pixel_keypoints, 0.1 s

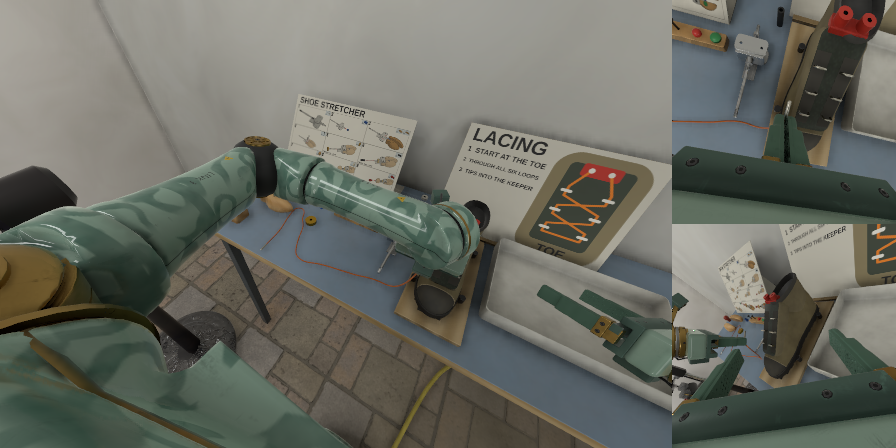R 376 116 398, -30 -37 88, 91 16 37, 110. L 187 73 519, 25 28 92, 86 37 -35, 3. Base. Camera 573, 0 -69 -72

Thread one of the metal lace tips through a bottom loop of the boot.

R846702500 L595538503593557504585552500 B500500500
